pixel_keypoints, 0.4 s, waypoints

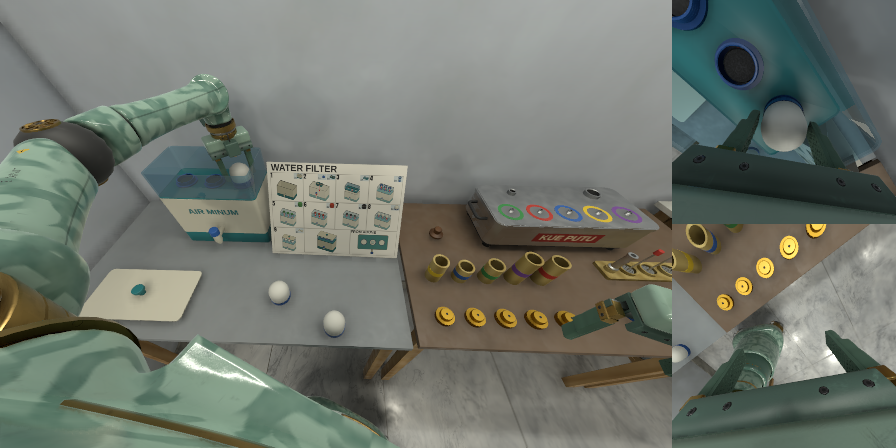R 421 183 331, 0 67 74, 91 30 -27, 110. L -288 -154 671, 1 66 75, 81 -45 38, 66. Base. Head 24 48. Camera 639, 0 -67 -74

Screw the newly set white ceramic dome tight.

R873640501 L388365500411418489397426511 B500500500
